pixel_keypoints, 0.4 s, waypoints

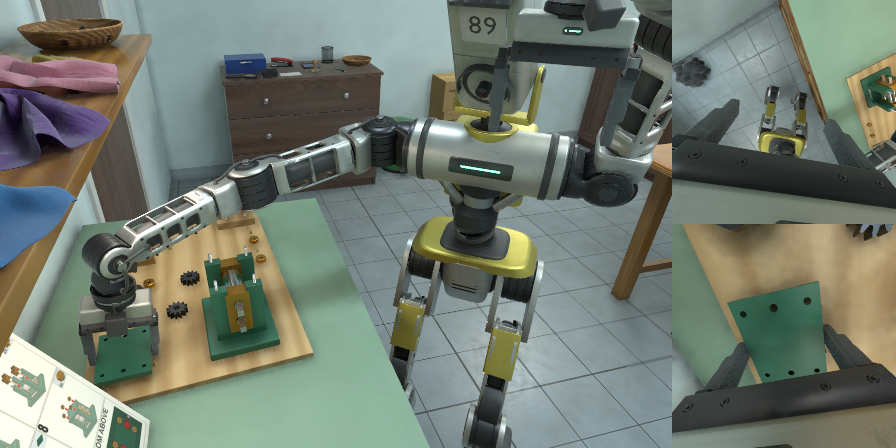R -384 233 847, -10 87 48, 94 -8 33, 93. L 247 -113 541, 0 86 51, -91 -21 35, 110. Base. Camera 1486, 0 -86 -51

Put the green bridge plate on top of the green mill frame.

R285561469261652472324638469 L737185500 B500500500
